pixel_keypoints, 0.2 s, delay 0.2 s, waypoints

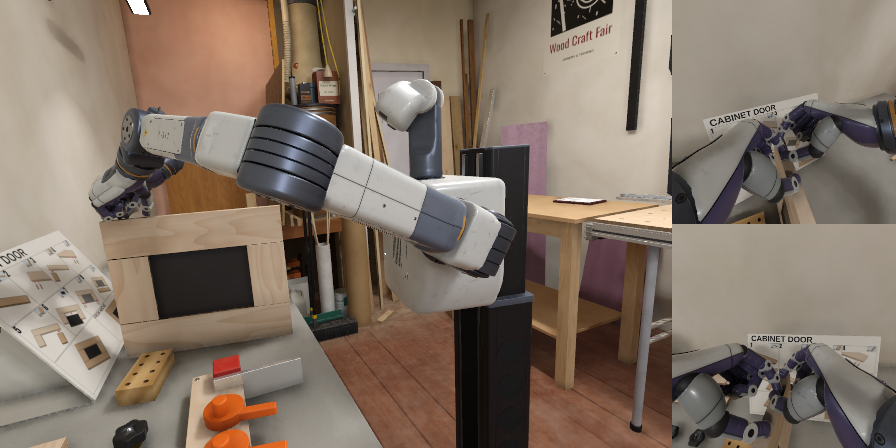R -448 -18 702, 12 86 -49, -99 6 -15, 10, tips 22 31 122, 19 69 124, 6 43 70, -9 40 63, -21 40 56. L -417 -22 695, -6 65 76, 99 -8 15, 21, tips 19 -22 124, 17 -72 124, 6 -44 74, -10 -41 66, -22 -39 60. Base. Camera 386, -8 -98 -18

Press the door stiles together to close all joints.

R290438499292508505273511504t494493502i497501501m500500496r499500496l500500497 L268439514311502511280507508t488514500i494487502m499500500r500500500l500500500 B500500500
